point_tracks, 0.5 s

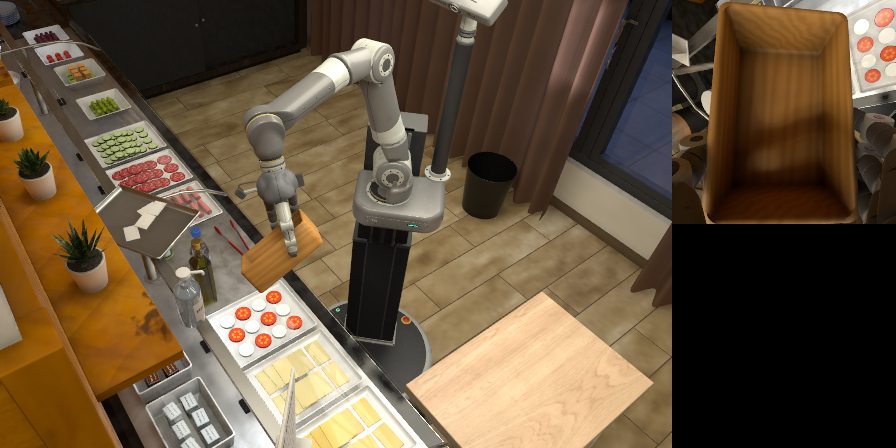R -117 30 1441, 18 91 37, -16 -34 93, 125, tips 0 -77 177, 30 71 179, 0 71 179, -30 75 179. Camera 2512, 4 -71 -70
0: (277.7, 190.1, 1.397)
1: (290.7, 245.9, 1.374)
2: (285.7, 224.9, 1.508)
3: (0.000, -0.077, 0.177)
4: (0.030, 0.071, 0.179)
5: (0.000, 0.071, 0.179)
6: (-0.030, 0.075, 0.179)

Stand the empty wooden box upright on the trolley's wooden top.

0: (331.3, 213.0, 1.355)
1: (342.2, 269.6, 1.364)
2: (321.0, 242.6, 1.467)
3: (0.000, -0.055, 0.179)
4: (0.030, 0.055, 0.180)
5: (0.000, 0.055, 0.180)
6: (-0.030, 0.071, 0.180)
